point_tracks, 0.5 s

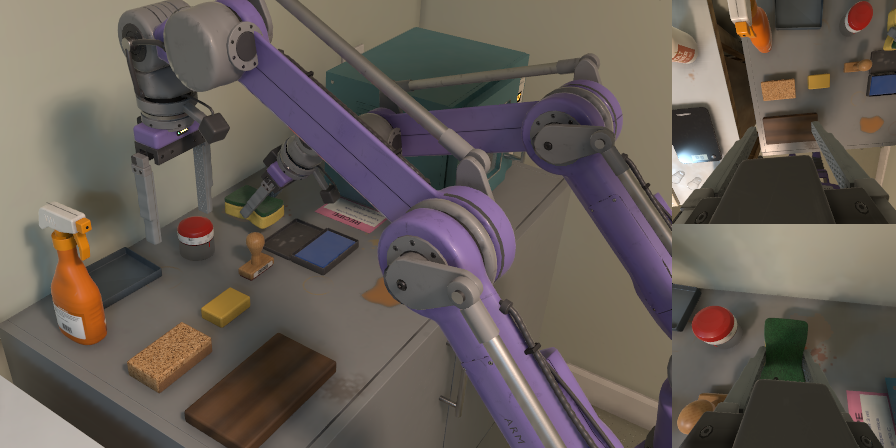R -141 -36 1383, -51 47 72, 58 -43 69, 49. L -198 -8 972, -2 84 54, 58 -43 69, 80. Camera 782, 2 -84 -54
0: (287.6, 168.5, 1.296)
1: (244.2, 211.2, 1.359)
2: (269.1, 195.4, 1.407)
10: (169.8, 131.2, 0.907)
11: (206.3, 200.6, 1.006)
12: (149.6, 234.1, 0.937)

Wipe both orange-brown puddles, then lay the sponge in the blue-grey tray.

0: (339.2, 193.7, 1.220)
1: (291.1, 237.8, 1.283)
2: (315.4, 220.5, 1.330)
10: (170.0, 131.2, 0.907)
11: (206.4, 200.5, 1.006)
12: (149.7, 234.1, 0.937)
